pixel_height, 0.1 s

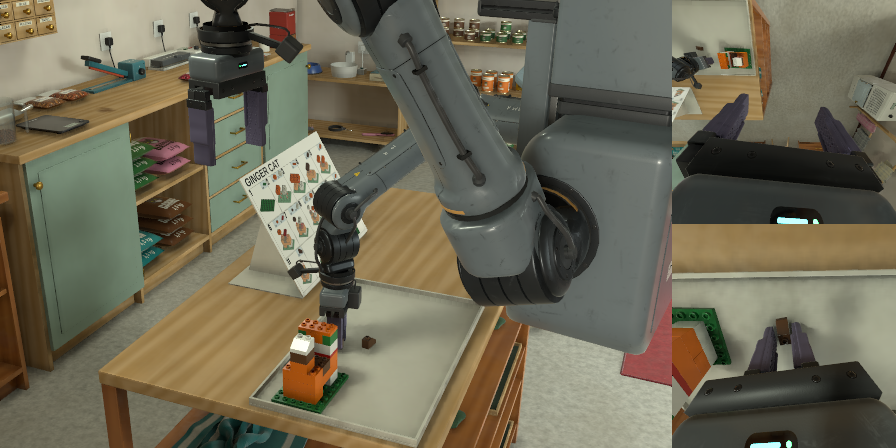R 5 805 1354, 0 100 0, 22 0 98, 24. L -136 298 991, 0 100 0, -53 0 -85, 94. Base. Camera 831, 0 38 92, 100 0 0

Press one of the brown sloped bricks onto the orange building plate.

R336337026500500500476 L230144533 B500500500
